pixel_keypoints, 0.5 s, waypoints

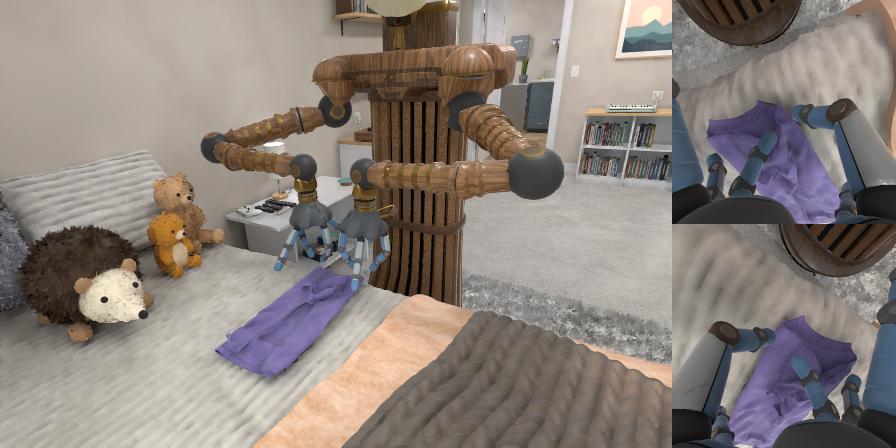R -61 98 1257, 13 93 34, 66 17 -73, 38, tips 0 -29 179, 146 0 158, 0 29 179, -146 0 158. L 82 121 1178, 1 91 41, 98 8 -20, 36, tips 0 27 179, 146 0 157, 0 -28 178, -146 0 157. Base. Camera 618, -7 -93 -37

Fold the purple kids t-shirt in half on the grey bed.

R477494505475542507489549502t500500500i500500500m500500500r500500500 L526506505532561505517559504t500500500i500500500m500500501r499500500 B500500500
